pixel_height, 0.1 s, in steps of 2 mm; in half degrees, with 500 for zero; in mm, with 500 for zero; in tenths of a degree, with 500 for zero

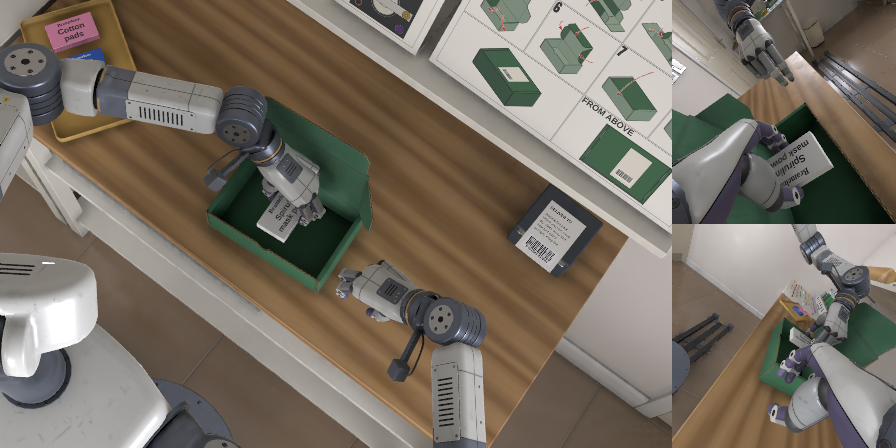R 143 1410 373, -17 98 13, -76 -21 61, 36, tips 15 21 124, 24 72 125, 6 72 125, -10 41 66, -21 39 60. L 24 1418 541, -1 100 0, -85 -1 53, 51, tips 16 -12 125, 23 -78 125, 7 -78 125, -10 -43 56, -22 -41 51. Base. Camera 2385, 7 94 34, 100 -7 0

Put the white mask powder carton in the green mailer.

R359301487500500500501t500499500i500500500m500501500r500500500l500500500 L289208474500500500485t501488499i499506499m500506499r500500500l501501501 B500500500
